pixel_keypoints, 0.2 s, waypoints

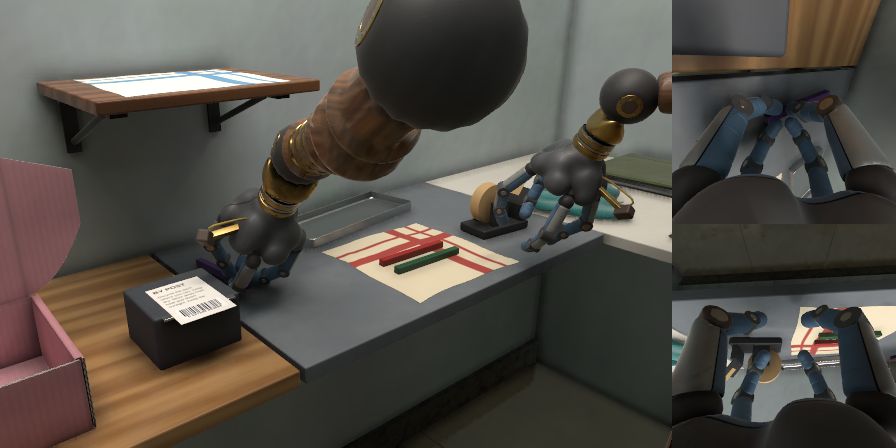R 346 4 1064, -32 69 65, -93 -37 -6, 72, tips 0 -46 179, 46 0 179, 0 46 179, -46 0 179. L -158 81 975, -40 62 68, -91 -36 -22, 16, tips 0 17 176, 18 2 177, -2 -19 177, -15 0 175. Base. Camera 432, -1 -94 -34

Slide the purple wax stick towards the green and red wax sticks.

R728429500713516500667488500i500500500m500500500r500500500 L450512474414578473433587473t500501500i497498498m502503498r499500500 B500500500
